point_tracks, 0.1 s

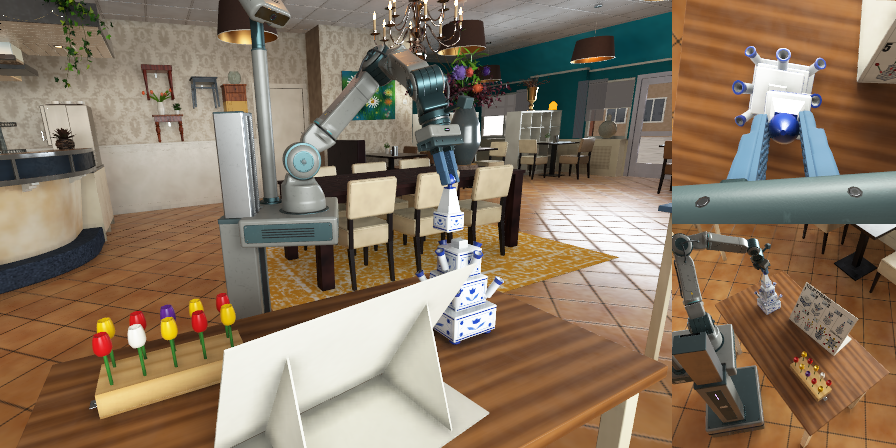R 257 -102 845, 24 97 -1, -77 18 -62, 23. Base. Camera 487, -4 -97 -24
0: (435.7, 126.7, 0.846)
1: (453.9, 177.0, 0.858)
2: (443.0, 179.0, 0.832)
base: (0.000, 0.000, 0.000)

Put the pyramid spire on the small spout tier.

0: (443.8, 129.4, 0.849)
1: (461.1, 179.6, 0.855)
2: (452.0, 181.3, 0.835)
